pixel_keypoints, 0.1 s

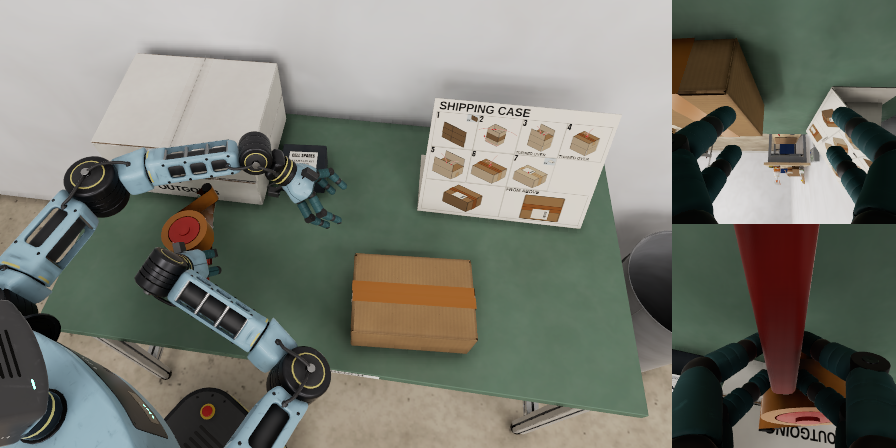R -300 93 1032, 3 4 100, -97 24 2, 15, tips 18 -16 131, 19 15 130, -19 15 130, -19 -16 131. L -6 -45 1049, 71 44 56, 14 -86 50, 75, tips 19 46 131, 19 -46 131, -19 -45 131, -19 46 131. Base. Camera 1062, -2 -51 -86

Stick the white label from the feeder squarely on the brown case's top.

R348566509371564508362564508t500525489i501462473m501463473r501538477 L457430500499444500493496500t500500500i500500500m500500500r500500500 B500500500
